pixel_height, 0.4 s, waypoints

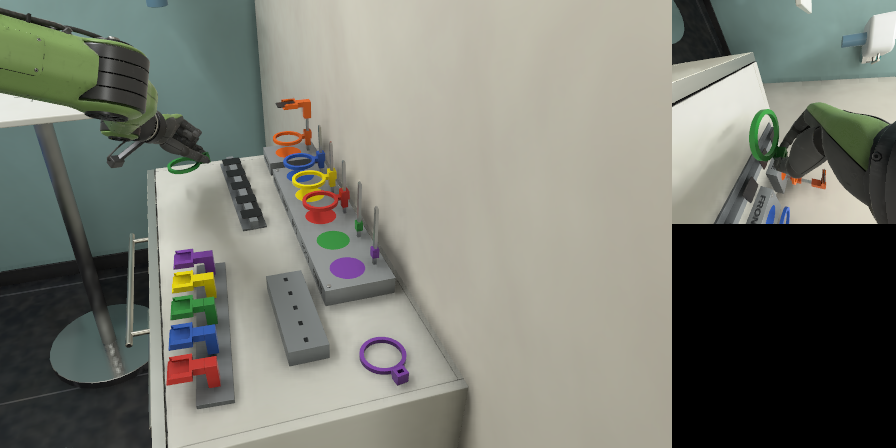R -284 519 1072, 71 67 21, -29 0 96, 4, tips 15 34 124, 16 62 125, 7 44 67, -10 41 58. Base. Camera 602, 0 54 84, 100 0 0

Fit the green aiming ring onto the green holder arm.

R200137122499500500496t501509497i501490497m500500497r500501498 B500500500
